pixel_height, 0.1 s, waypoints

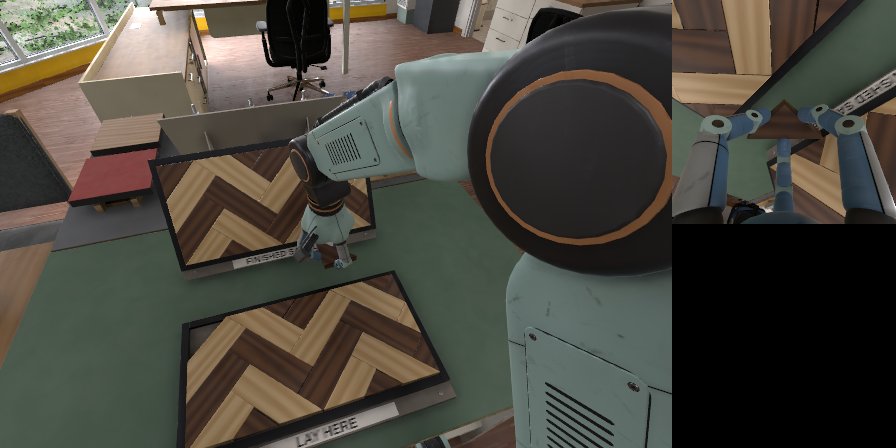R -11 509 400, 4 100 7, -55 -4 83, 38, tips 0 -26 147, 23 13 146, -24 14 147. Base. Camera 601, 0 72 69, 100 0 0

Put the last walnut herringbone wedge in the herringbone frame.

R298264093500544501486t500504498i496498498m505497498 B500500500
